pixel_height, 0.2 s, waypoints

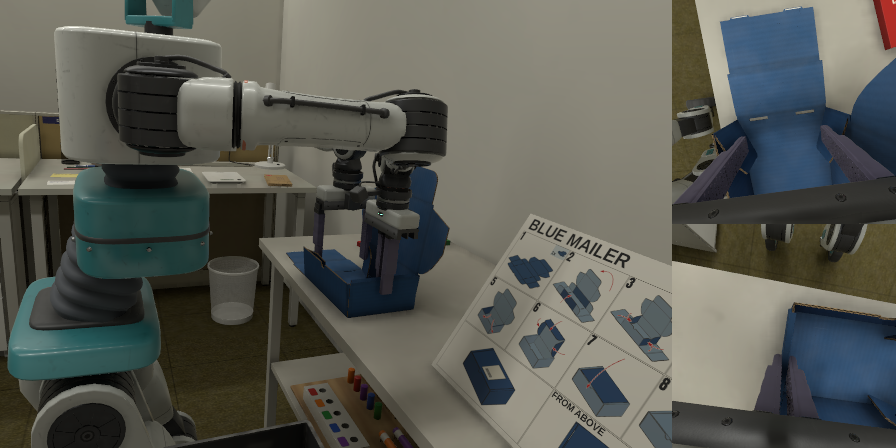R 127 387 963, 0 100 -1, -42 1 91, 8. L 43 391 1146, 0 100 0, 91 -1 42, 108. Base. Camera 447, 2 27 96, 100 -8 0

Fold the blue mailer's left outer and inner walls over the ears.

R382286059500500500497 L342256056500500500501 B500500500
